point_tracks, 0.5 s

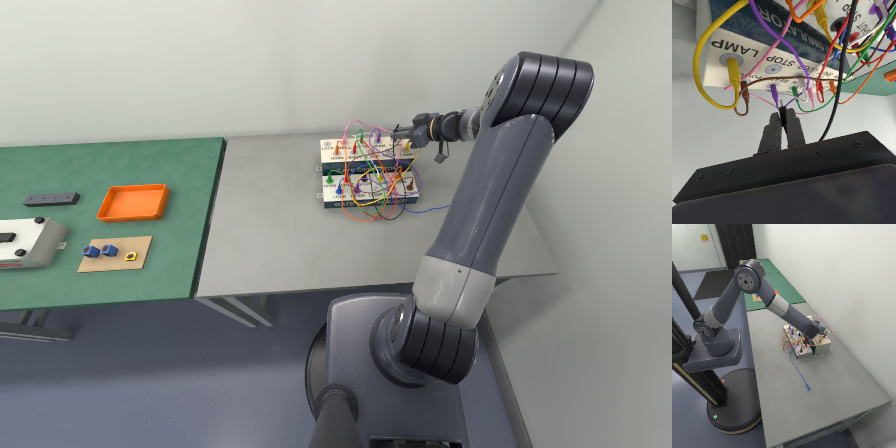R 194 -286 811, -65 -16 75, -61 69 -38, 11. Base. Camera 740, 0 -50 -87
0: (431.2, 128.6, 0.721)
1: (398.6, 130.2, 0.816)
2: (393.6, 135.6, 0.805)
base: (0.000, 0.000, 0.000)

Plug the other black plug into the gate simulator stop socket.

0: (427.6, 137.6, 0.749)
1: (395.6, 139.1, 0.842)
2: (392.4, 142.5, 0.835)
